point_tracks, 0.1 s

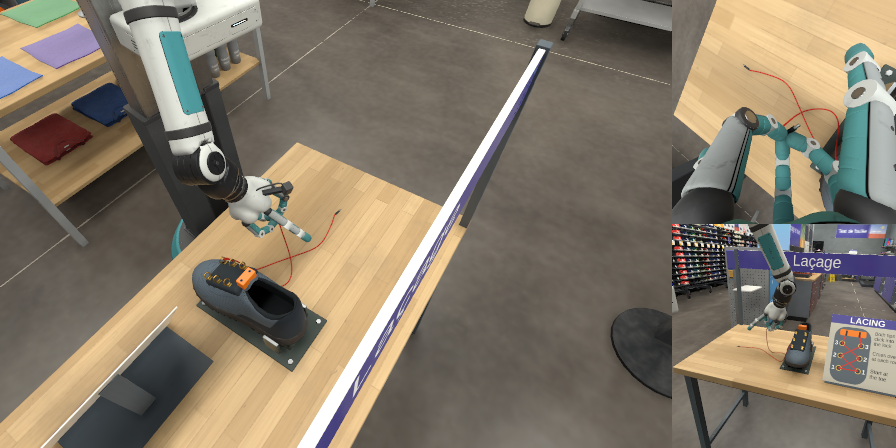R -137 -14 869, 40 36 84, -75 66 8, 1, tips 0 -8 134, 98 -32 141, 7 7 134, -6 5 135, -98 -32 140. Base. Camera 849, 0 -61 -80
0: (244.2, 195.2, 0.768)
1: (279.0, 214.2, 0.868)
2: (272.3, 220.1, 0.870)
3: (0.000, -0.008, 0.134)
4: (0.098, -0.032, 0.141)
5: (0.007, 0.007, 0.134)
6: (-0.006, 0.005, 0.135)
7: (-0.098, -0.032, 0.140)
base: (0.000, 0.000, 0.000)

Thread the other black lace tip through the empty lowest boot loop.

0: (226.5, 191.6, 0.766)
1: (266.9, 212.2, 0.859)
2: (260.0, 216.1, 0.865)
3: (0.000, -0.003, 0.130)
5: (0.003, 0.003, 0.131)
6: (-0.002, 0.002, 0.131)
7: (-0.098, -0.032, 0.141)
